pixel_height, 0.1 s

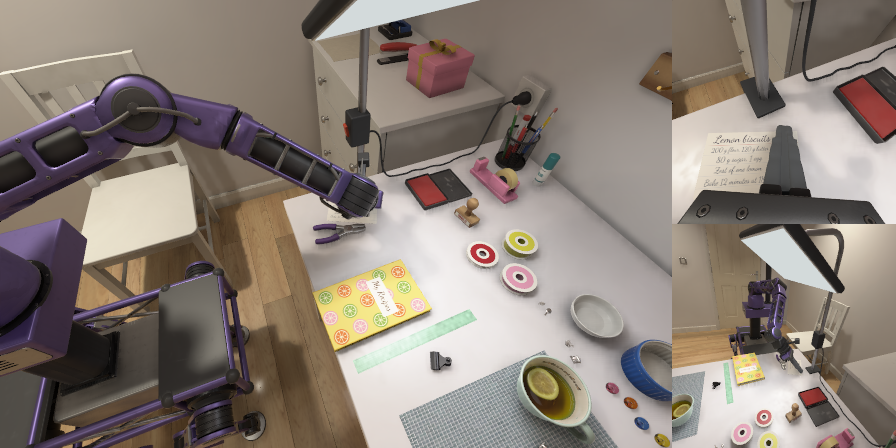R 66 593 549, 17 75 64, 97 -3 -23, 0. Camera 608, -3 78 62, 100 4 0

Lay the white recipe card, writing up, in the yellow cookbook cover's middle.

R352198009499490501500
